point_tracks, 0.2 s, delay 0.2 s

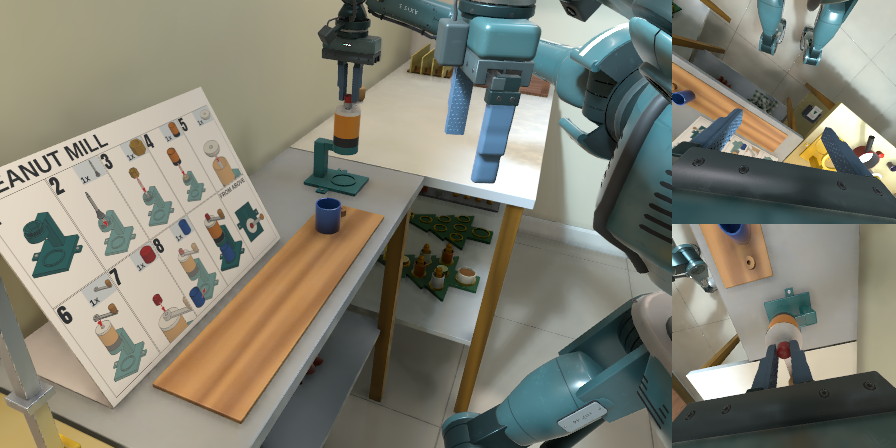R 28 -273 1060, -4 85 52, -92 -24 32, 18. L 132 -80 498, -5 86 52, 1 52 -86, 110. Base. Camera 523, 5 -86 -52
0: (351.2, 34.6, 0.998)
1: (356.3, 95.5, 1.054)
2: (339.8, 92.7, 1.066)
10: (493.8, 13.4, 0.436)
11: (485.6, 170.7, 0.442)
12: (454.0, 120.4, 0.553)
base: (0.000, 0.000, 0.000)

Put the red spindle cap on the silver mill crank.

0: (350.9, 36.8, 0.997)
1: (352.2, 96.9, 1.057)
2: (343.4, 95.4, 1.063)
10: (493.7, 13.4, 0.436)
11: (485.5, 170.7, 0.442)
12: (453.9, 120.4, 0.554)
